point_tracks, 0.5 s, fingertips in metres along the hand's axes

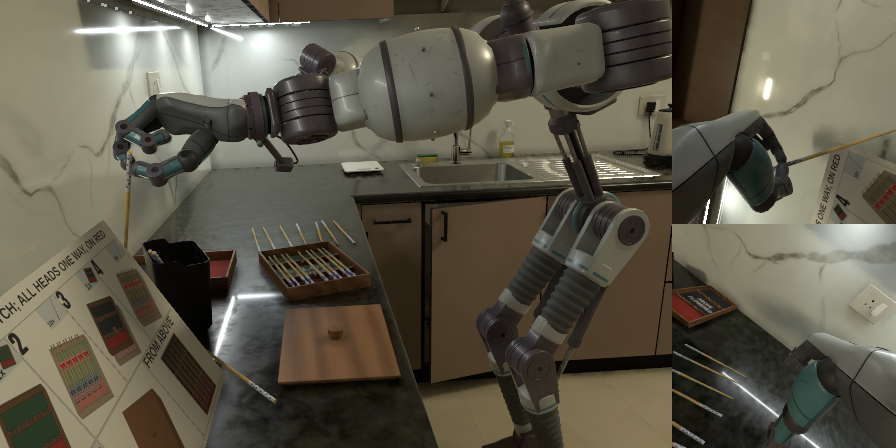R -155 -252 1686, 4 96 28, -98 9 -16, 119, tips 21 -14 152, 30 130 154, 6 130 154. L -272 -72 732, -62 66 -42, 77 60 -20, 0, tips 25 -48 133, 28 -68 136, 9 -55 84. Base. Camera 1284, -4 -96 -28
0: (280.5, 97.6, 1.653)
1: (306.2, 137.1, 1.697)
2: (259.8, 140.0, 1.675)
3 thumb: (0.021, -0.014, 0.152)
4 index: (0.030, 0.130, 0.154)
5 middle: (0.006, 0.130, 0.154)
10: (192.8, 114.1, 0.782)
11: (130.7, 172.0, 0.730)
12: (119.9, 163.0, 0.734)
13 thumb: (0.025, -0.048, 0.133)
14 index: (0.028, -0.068, 0.136)
15 middle: (0.009, -0.055, 0.084)
base: (0.000, 0.000, 0.000)

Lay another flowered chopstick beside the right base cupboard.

0: (280.5, 97.6, 1.653)
1: (306.2, 137.2, 1.697)
2: (259.8, 140.1, 1.675)
5 middle: (0.006, 0.130, 0.155)
10: (203.3, 72.4, 0.846)
11: (152.2, 132.3, 0.814)
12: (141.7, 123.9, 0.815)
13 thumb: (0.025, -0.050, 0.132)
14 index: (0.028, -0.065, 0.134)
15 middle: (0.008, -0.055, 0.085)
